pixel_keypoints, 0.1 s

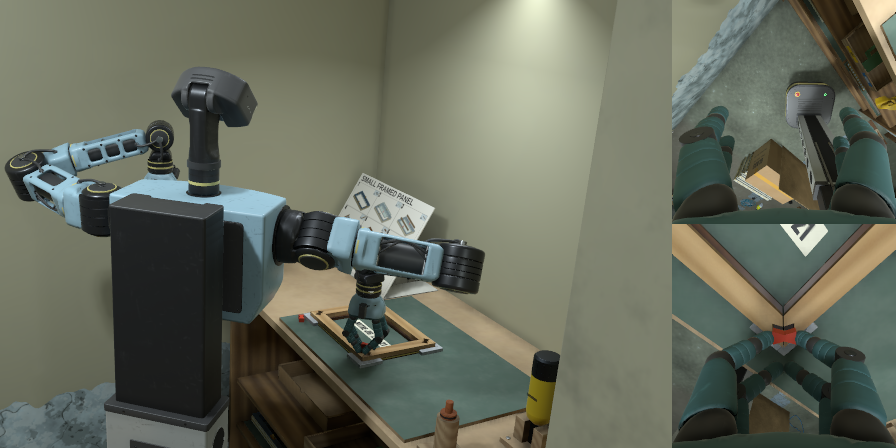R 66 288 1836, -6 95 30, 95 15 -27, 19, tips 19 -17 131, 19 18 131, -19 8 128, -19 -8 128. L -429 1 1905, -6 95 30, 96 13 -23, 112, tips 19 66 131, 19 -66 131, -19 -66 131, -19 66 131. Base. Camera 886, 6 -95 -30

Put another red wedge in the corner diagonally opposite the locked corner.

R531611500522680499532682501t500507498i500488496m500500500r500500500 L325429500 B500500500
